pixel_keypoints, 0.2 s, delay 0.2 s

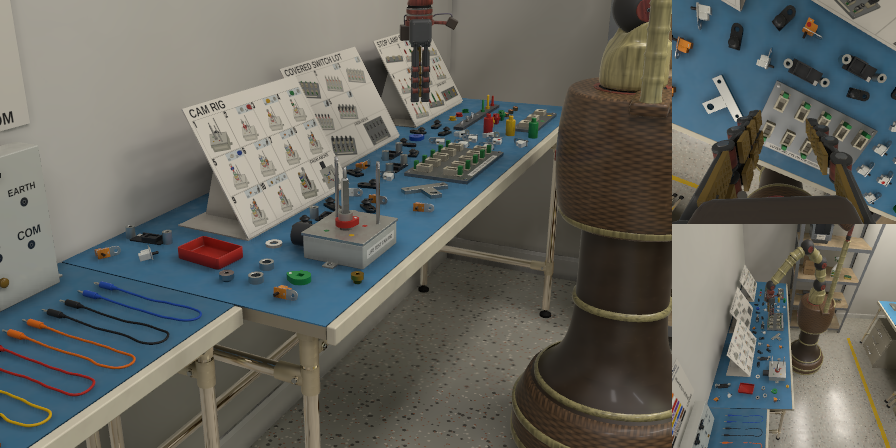R 207 -333 1986, 3 94 35, 0 -35 94, 52. Base. Camera 615, -2 -93 -35

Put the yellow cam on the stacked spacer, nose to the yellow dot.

R582228500583305500580297500 B502453500
